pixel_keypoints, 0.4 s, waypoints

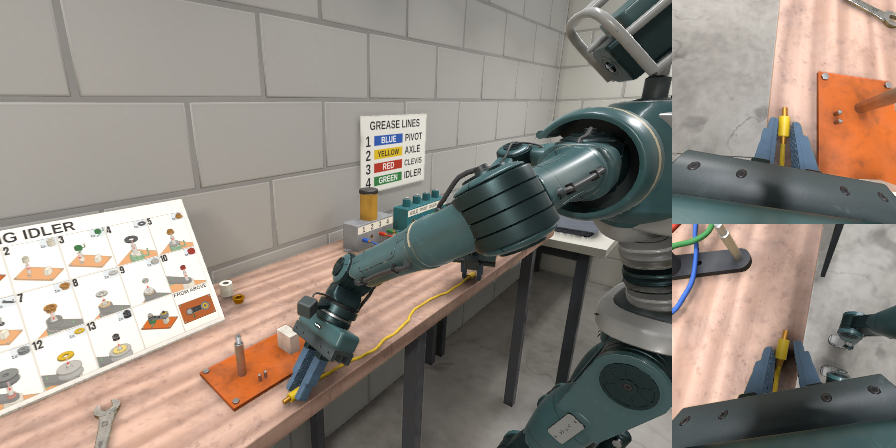R 373 138 1015, 22 69 69, 92 9 -39, 26. L -62 272 612, -45 89 -11, -61 -21 76, 17. Base. Camera 451, -3 -96 -29

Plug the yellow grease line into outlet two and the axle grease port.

R634533503629575498637576508 L494644501458738491465748512
